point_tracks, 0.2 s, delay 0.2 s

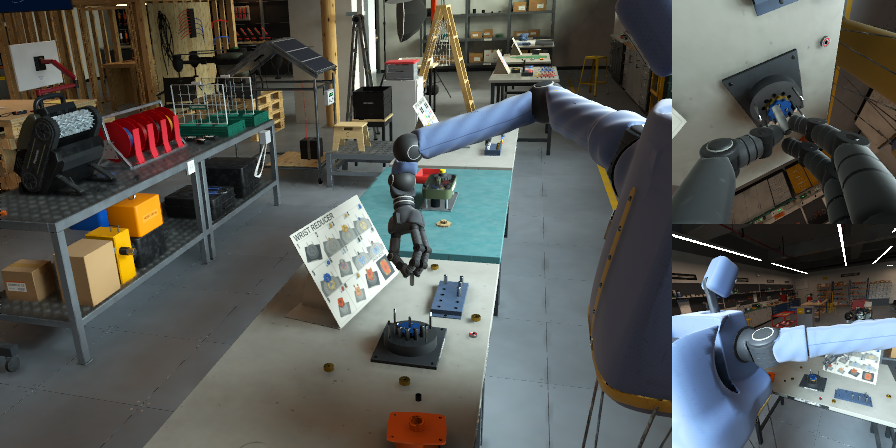R 201 123 1689, 4 94 -35, 74 -26 -62, 0, tips 0 -12 177, 15 14 179, -15 8 177. Base. Camera 871, -5 -94 -33
0: (404.9, 226.8, 1.731)
1: (405.4, 268.9, 1.695)
2: (411.5, 267.3, 1.683)
3: (0.000, -0.012, 0.177)
4: (0.015, 0.014, 0.179)
5: (-0.015, 0.008, 0.177)
base: (0.000, 0.000, 0.000)

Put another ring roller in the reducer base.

0: (394.1, 252.7, 1.680)
1: (392.0, 296.3, 1.643)
2: (397.9, 295.1, 1.630)
3: (0.000, -0.007, 0.175)
4: (0.015, 0.007, 0.176)
